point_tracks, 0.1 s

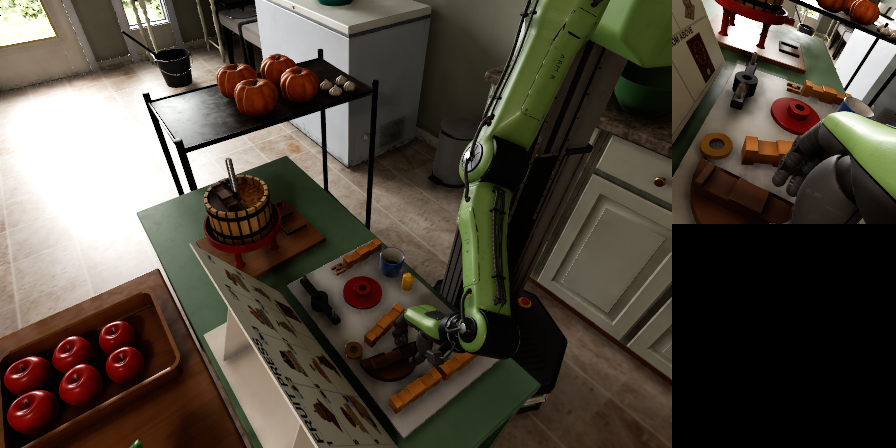R 141 246 786, -19 76 63, -35 -65 68, 33, tips 15 23 124, 23 71 125, 6 71 126, -10 40 66. Base. Camera 771, -2 -73 -68
0: (427.1, 310.1, 0.710)
1: (413.0, 359.5, 0.768)
2: (400.3, 336.3, 0.804)
3: (0.015, 0.023, 0.124)
4: (0.023, 0.071, 0.125)
5: (0.006, 0.071, 0.126)
6: (-0.010, 0.040, 0.066)
base: (0.000, 0.000, 0.000)

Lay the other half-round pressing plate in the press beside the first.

0: (425.9, 312.5, 0.717)
1: (412.8, 361.9, 0.773)
2: (400.1, 338.8, 0.810)
3: (0.015, 0.022, 0.124)
4: (0.023, 0.072, 0.125)
6: (-0.010, 0.041, 0.065)
